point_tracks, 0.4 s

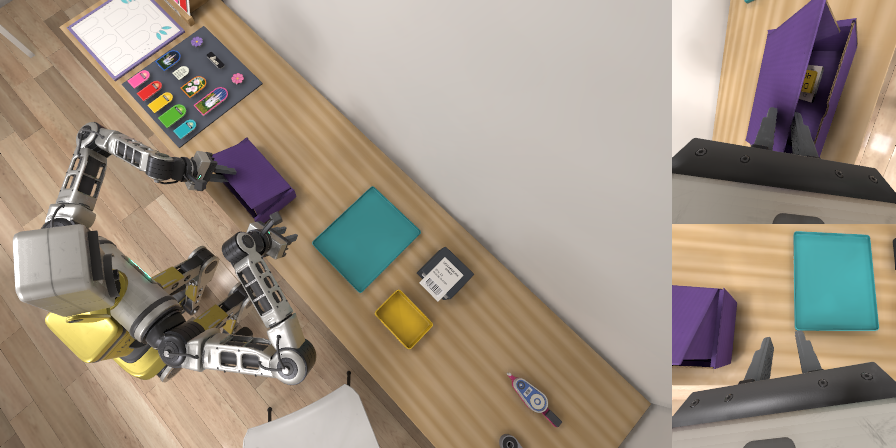R -138 29 1001, 43 -13 89, 81 50 -31, 32. L -329 -152 1075, 65 0 76, -56 67 48, 21. Base. Camera 1130, 0 -25 -97
0: (261.3, 240.4, 0.893)
1: (280.2, 228.6, 1.009)
2: (293.9, 237.8, 0.993)
10: (191.2, 169.6, 0.984)
11: (226.0, 178.9, 1.085)
12: (231.4, 169.0, 1.065)
base: (0.000, 0.000, 0.000)

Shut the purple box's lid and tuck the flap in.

0: (278.8, 260.3, 0.884)
1: (298.3, 247.3, 0.998)
2: (313.2, 252.2, 0.974)
10: (189.1, 174.5, 0.993)
11: (220.4, 188.3, 1.102)
12: (230.4, 171.9, 1.073)
